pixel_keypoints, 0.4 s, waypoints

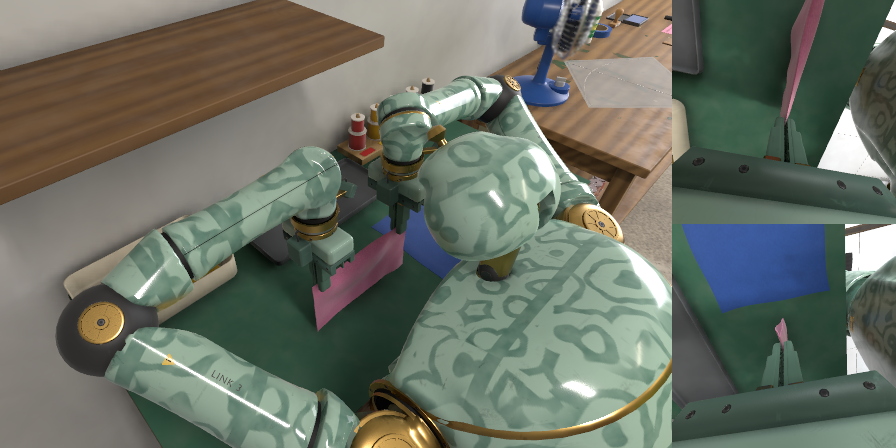R 115 2 801, 5 75 66, 69 45 -57, 3. L -23 93 710, 5 75 66, 68 46 -57, 3. Base. Camera 1480, 0 -72 -69

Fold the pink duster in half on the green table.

R554423537545496536557505533 L471507537481591533471578536 B500500500
